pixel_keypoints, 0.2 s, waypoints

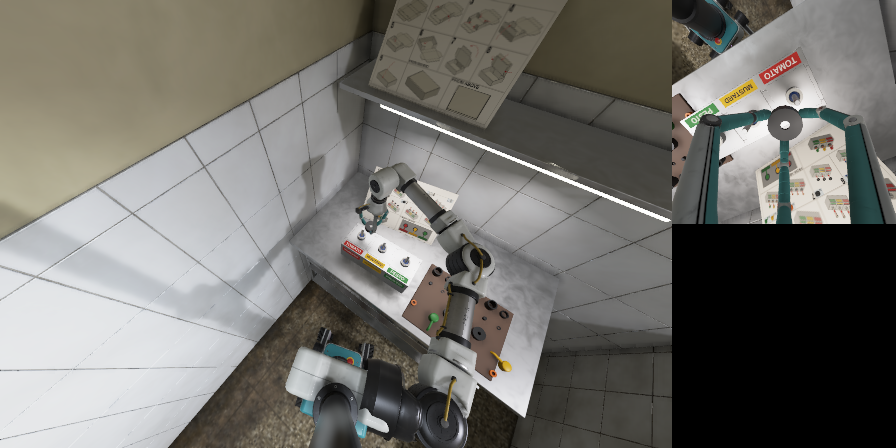R 157 12 999, 0 53 85, 9 -84 53, 47, tips 0 -28 199, 27 16 199, -26 16 199. Base. Camera 1092, 0 -53 -85

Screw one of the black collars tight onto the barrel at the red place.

R535478506531509509531495501t500510498i485491496m516493496 B500500500
